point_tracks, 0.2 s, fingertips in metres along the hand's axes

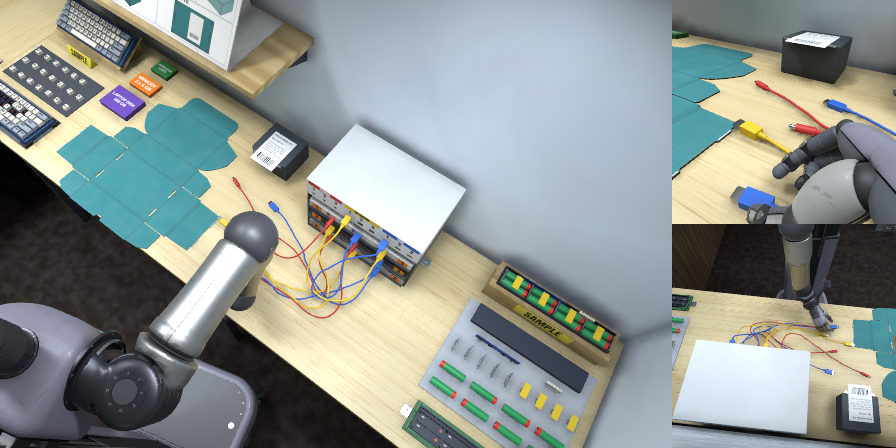R -286 76 1184, -65 -1 76, 50 -76 41, 16, tips 13 20 105, 13 59 105, 5 37 63, -8 34 55. Base. Camera 1130, 5 -45 -89
0: (248.1, 255.0, 1.093)
1: (220.8, 257.6, 1.177)
2: (229.1, 246.8, 1.192)
3 thumb: (0.013, 0.020, 0.105)
4 index: (0.013, 0.059, 0.105)
5 middle: (0.005, 0.037, 0.063)
6 ring: (-0.008, 0.034, 0.055)
base: (0.000, 0.000, 0.000)

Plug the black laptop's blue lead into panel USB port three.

0: (248.5, 255.5, 1.102)
1: (221.5, 258.0, 1.186)
2: (229.7, 247.3, 1.201)
6 ring: (-0.008, 0.034, 0.056)
